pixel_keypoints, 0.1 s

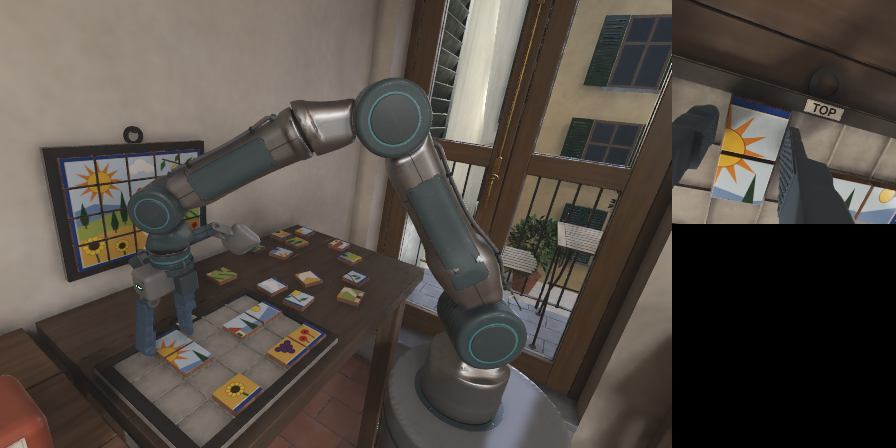R -288 195 640, -5 91 41, 55 -32 77, 61. Base. Camera 1332, 10 -93 -35

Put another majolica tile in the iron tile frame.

R340557498329656499369623497 B500500500
